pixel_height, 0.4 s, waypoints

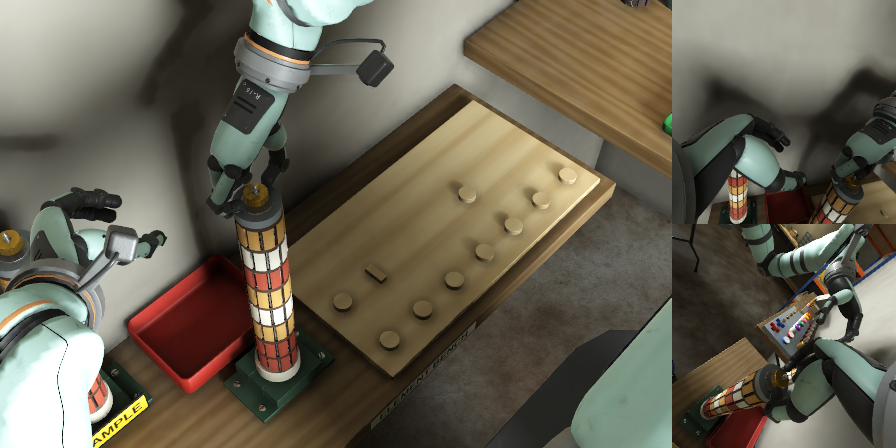R -85 626 521, 1 100 0, -65 1 -76, 15, tips 14 20 91, 14 59 92, 5 36 60. L -175 568 447, 51 58 64, 78 1 -63, 40, tips 13 -13 104, 18 -65 105, 4 -66 105. Base. Camera 949, -1 79 62, 100 2 0

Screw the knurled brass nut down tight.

R251198323499420501499t500500500i500500500m500500502 L128223380500500500501t500501499i500500500m500500500 B500500500
